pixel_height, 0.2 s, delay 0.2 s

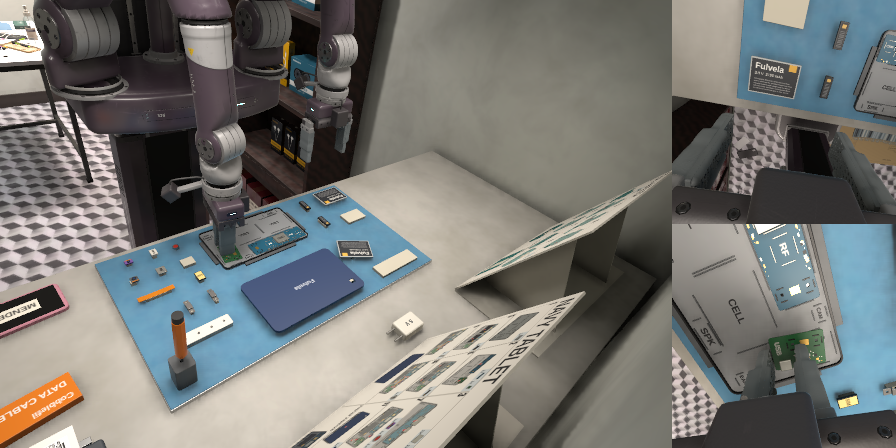R -146 549 617, 0 100 0, 51 0 -86, 22. L 33 439 853, 0 100 0, -76 0 -65, 94. Base. Camera 578, 9 60 79, 99 -14 0

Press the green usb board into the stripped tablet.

R223243028500500500487 L322150140 B500500500
